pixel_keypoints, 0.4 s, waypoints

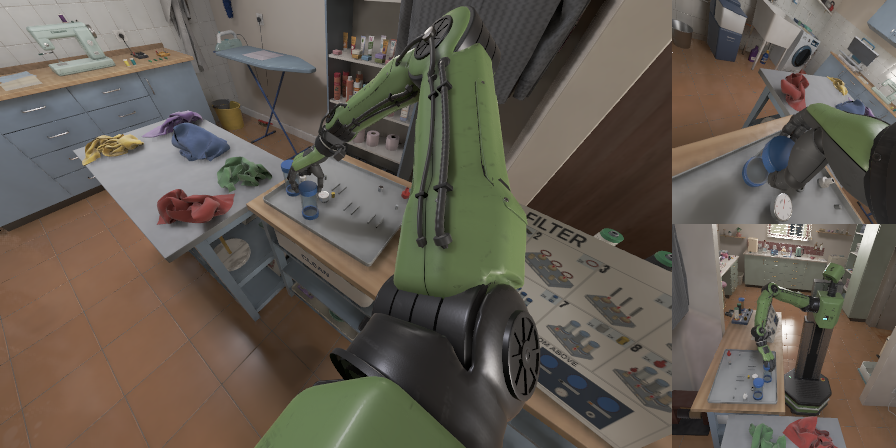R -87 -112 697, 0 66 75, -100 -6 5, 50, tips 16 14 124, 24 79 125, 5 78 125, -10 41 62. Base. Head -49 48. Camera 567, 0 -66 -75

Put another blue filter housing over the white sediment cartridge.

R467392498480445499462443497t502527495i499486498m500485497r500501495 B500500500 E500500
